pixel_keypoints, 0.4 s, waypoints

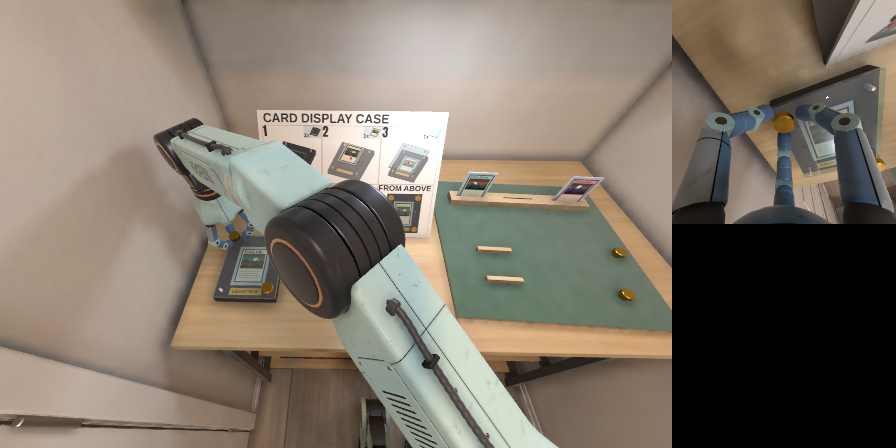R -246 26 645, 1 62 79, 60 62 -50, 30, tips 0 -23 147, 20 12 146, -20 12 146. Base. Camera 571, 0 -62 -79

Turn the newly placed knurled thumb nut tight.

R380464498397506496398524501t500507499i494497499m506497499 B500500500
